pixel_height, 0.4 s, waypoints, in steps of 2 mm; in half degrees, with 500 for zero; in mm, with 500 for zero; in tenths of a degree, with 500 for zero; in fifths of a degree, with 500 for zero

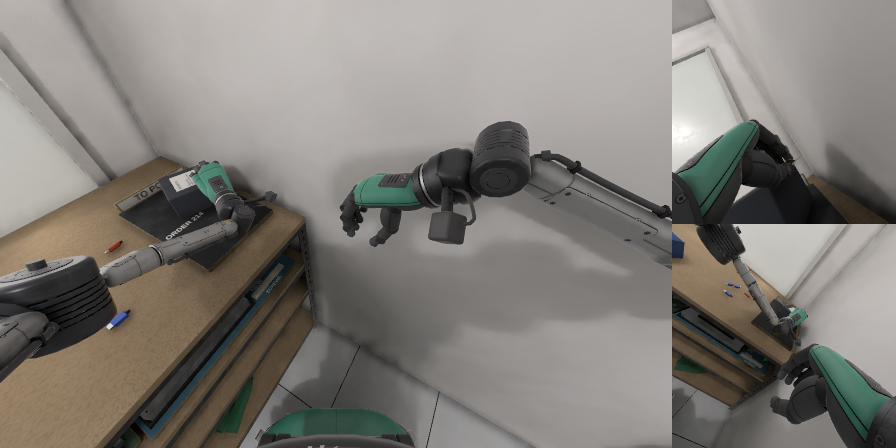R 48 317 271, -12 99 6, -86 -14 50, 26, tips 15 26 125, 21 67 125, 4 67 125, -12 68 122, -28 70 109. L -360 419 587, -58 43 69, 27 90 -34, 0, tips 15 -42 124, 21 -54 125, 3 -53 126, -13 -52 122, -27 -51 109. Base. Head 0 42. Camera 1333, 0 73 68, 100 0 0

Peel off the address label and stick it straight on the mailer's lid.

R363233508500500500501t500500500i500500500m500501500r500500500l500500500 L211173457500500500500t501489496i499507497m500504498r501503499l500502500 B500500500
